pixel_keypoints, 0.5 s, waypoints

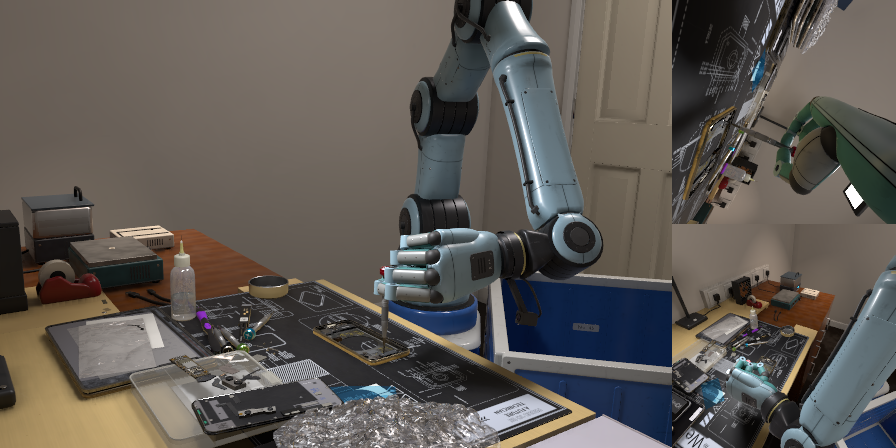R 56 77 855, -89 5 45, -44 13 -89, 0, tips 21 45 128, 22 66 130, 8 53 75, -12 51 66, -26 49 60. Camera 361, 2 -98 -21

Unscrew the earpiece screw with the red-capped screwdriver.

R626583501t502504498i500496498m500499501r500500500l501499501
